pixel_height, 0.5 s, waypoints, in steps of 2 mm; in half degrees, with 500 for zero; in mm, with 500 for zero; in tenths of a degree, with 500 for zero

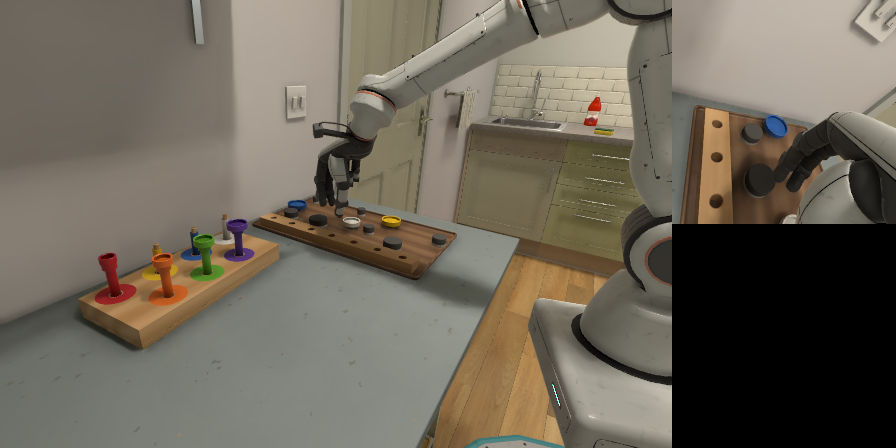R 3 315 868, -2 100 2, -39 -3 92, 52, tips 21 30 176, 34 103 178, 9 104 177, -14 57 93, -30 56 84. Base. Camera 1248, 1 39 92, 100 -3 0

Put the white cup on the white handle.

R351208455500511499499t500500500m500500500r500500500l500500500 B500500500
